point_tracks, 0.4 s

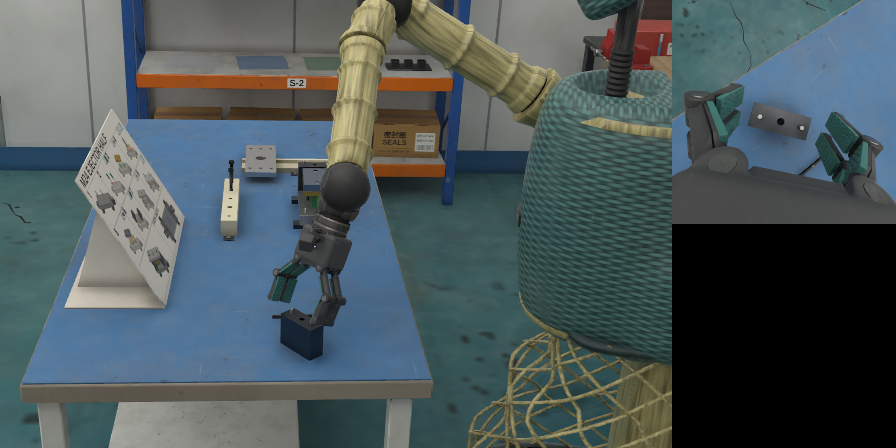R -63 152 1684, -34 93 9, -69 -32 65, 100. Base. Camera 922, 3 -91 -42
0: (322.7, 245.5, 1.673)
1: (322.7, 321.8, 1.645)
2: (277.2, 296.3, 1.723)
base: (0.000, 0.000, 0.000)

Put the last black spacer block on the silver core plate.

0: (322.0, 266.7, 1.690)
1: (321.7, 342.7, 1.662)
2: (276.9, 316.3, 1.740)
